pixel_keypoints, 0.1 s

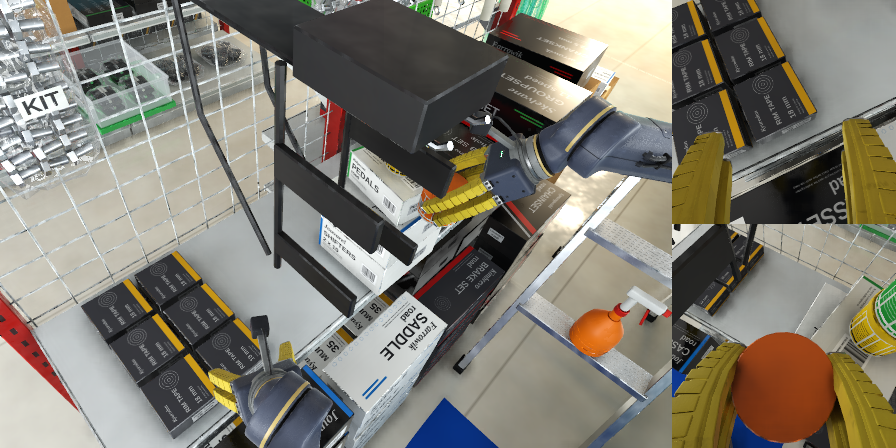R 167 -47 725, -69 27 66, 34 -69 64, 68. L -138 241 731, -36 6 93, 90 -26 36, 96. Camera 836, 9 -66 -75

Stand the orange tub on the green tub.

R671364472596429483607387475 L432744500448695498384732501
